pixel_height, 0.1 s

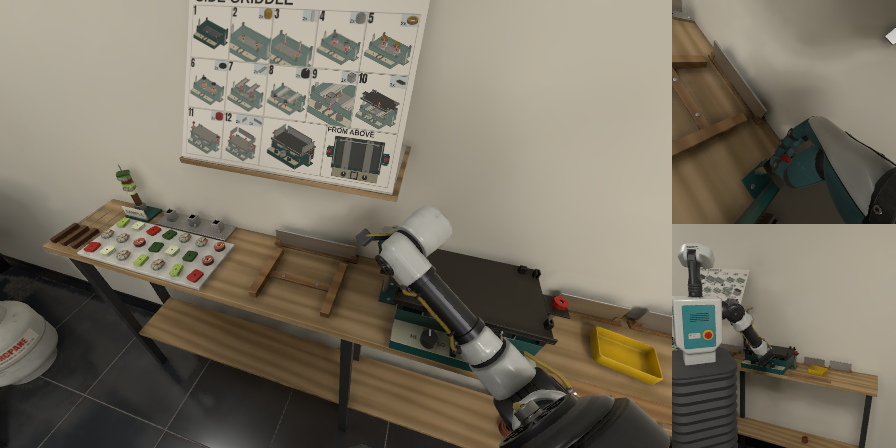R 127 542 488, -1 100 0, -11 0 99, 4, tips 24 40 122, 22 56 124, 5 64 126, -11 43 56, -22 42 51. Base. Head -28 40. Camera 662, 0 65 76, 100 0 0

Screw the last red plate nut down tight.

R387261119499527499496t493509497i499497499m500488495r500500500l500500500 B500500500
